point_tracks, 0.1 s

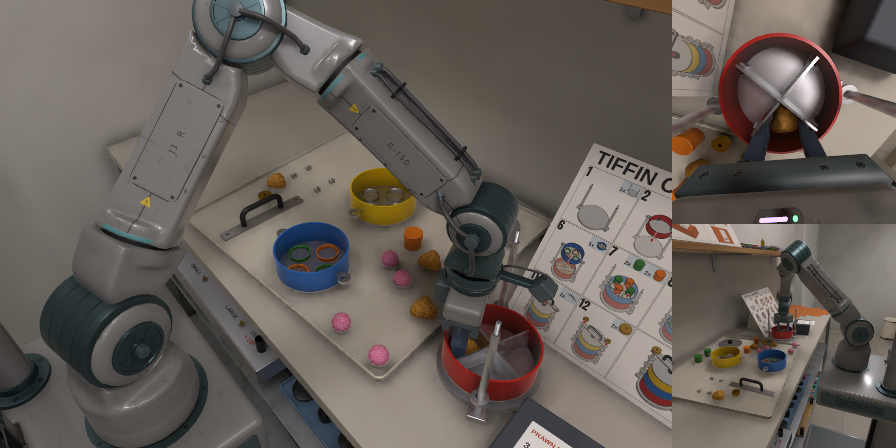R 185 165 743, 5 77 64, -39 61 -69, 42. Base. Camera 668, -5 -76 -64
0: (471.0, 279.0, 0.666)
1: (465.5, 320.2, 0.765)
2: (456.3, 352.5, 0.722)
base: (0.000, 0.000, 0.000)

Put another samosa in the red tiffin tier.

0: (471.4, 277.2, 0.664)
1: (465.8, 318.8, 0.763)
2: (456.6, 351.1, 0.720)
